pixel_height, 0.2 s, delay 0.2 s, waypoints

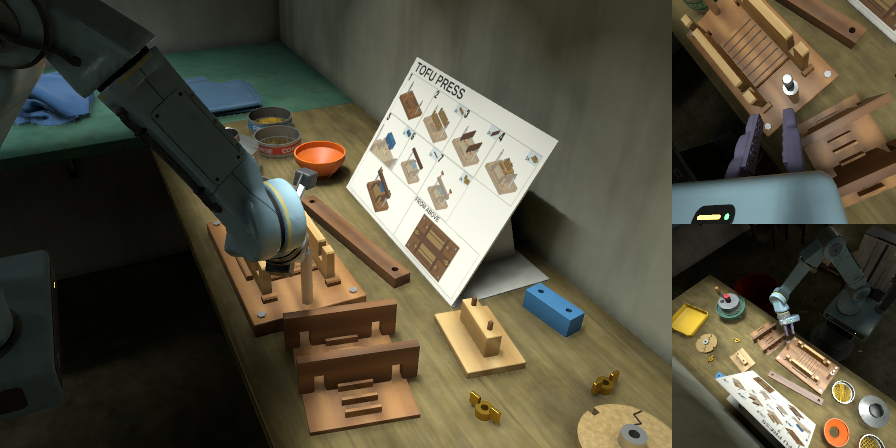R -63 524 741, 10 73 68, 99 1 -15, 24. Camera 669, 0 54 84, 100 0 0

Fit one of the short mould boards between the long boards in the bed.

R305266145500535499500
